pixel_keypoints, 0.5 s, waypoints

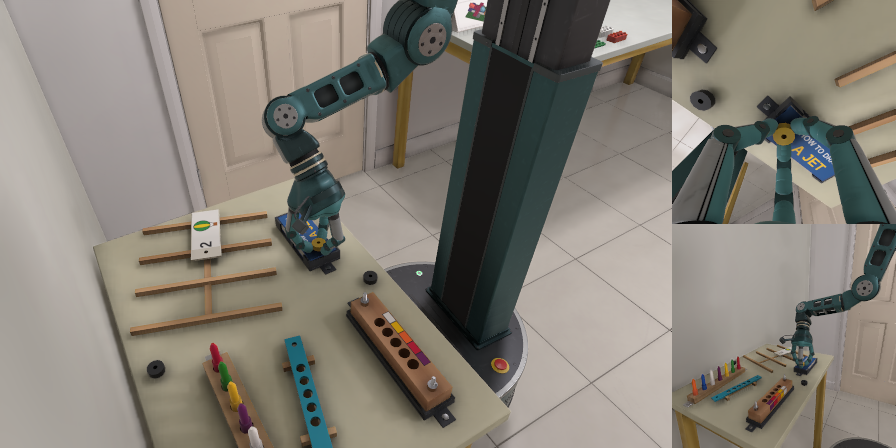R -32 35 922, 1 75 67, -72 -46 52, 20, tips 0 -17 152, 16 9 152, -16 9 152. Base. Camera 678, -1 -75 -66

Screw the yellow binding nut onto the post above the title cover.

R479452502479535503483521500t500512495i488489493m510491494 B500500500
